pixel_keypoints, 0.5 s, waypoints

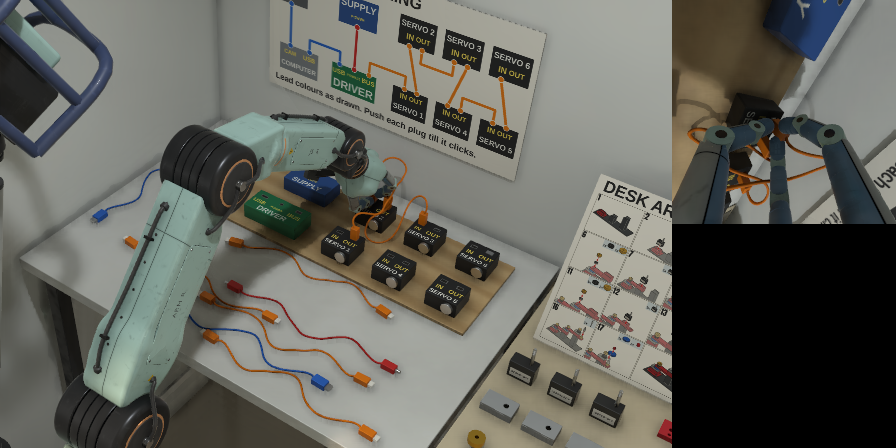R 74 -65 1781, 29 27 92, 49 -87 11, 15, tips 0 -22 146, 13 -5 143, -11 -3 142. Base. Camera 1152, 5 -77 -64

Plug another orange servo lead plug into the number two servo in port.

R523416507531470504542440507i469496480m528494481 B500500500
